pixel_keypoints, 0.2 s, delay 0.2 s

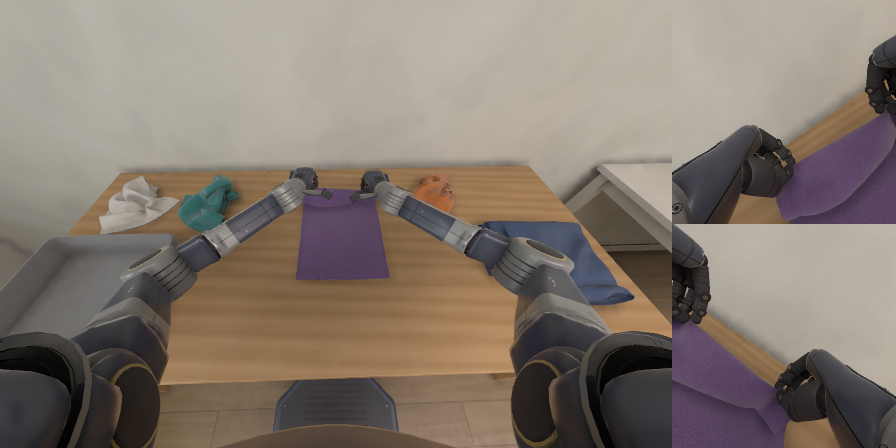R 106 -120 811, -13 24 96, -8 -97 23, 0, tips 16 47 121, 22 58 126, 4 56 125, -13 50 122, -28 52 109. L -83 -128 797, 12 23 97, -6 97 -23, 0, tips 18 -47 122, 26 -57 126, 3 -53 125, -13 -49 122, -27 -50 109. Base. Head 0 52. Camera 1426, 0 -62 -79

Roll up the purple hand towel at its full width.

R538429495528454497528446496t504527485i497477490m501491495r500500500l500500500 L467425494476451496476443495t501473484i493522490m501510495r500500500l500500500 E501500
